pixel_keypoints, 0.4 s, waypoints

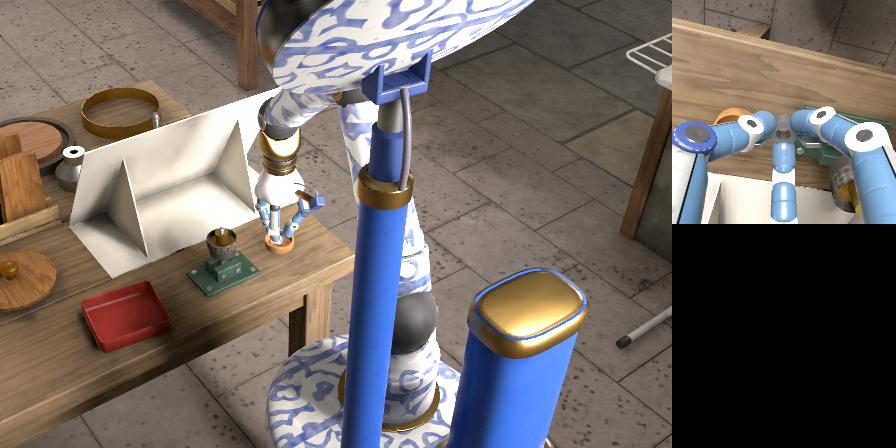R -106 16 1685, -4 79 62, -94 18 -30, 14, tips 0 -15 146, 13 6 146, -13 7 146. Base. Camera 1968, 4 -78 -62

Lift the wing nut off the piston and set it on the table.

R447478526452550524442553526t500518490i477489485m523485484 B500500500
